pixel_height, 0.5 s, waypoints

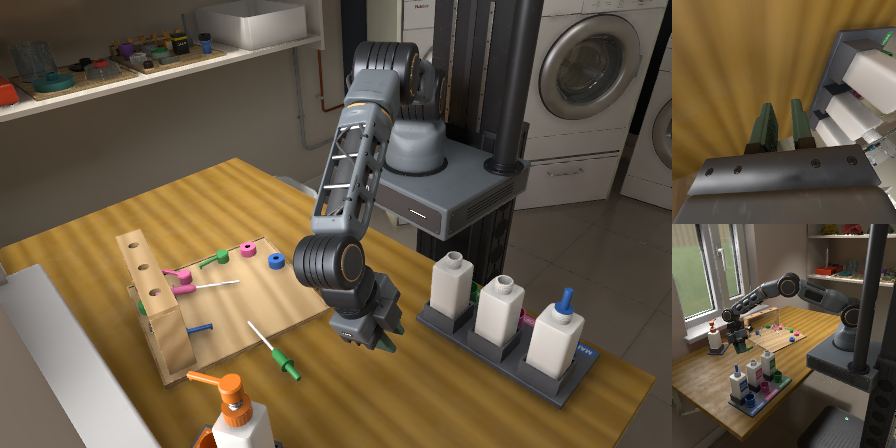R 49 542 510, 41 90 16, 49 -36 80, 20. Base. Camera 647, -3 55 84, 100 5 0

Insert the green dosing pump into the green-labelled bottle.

R304358053516525577507 B500500500
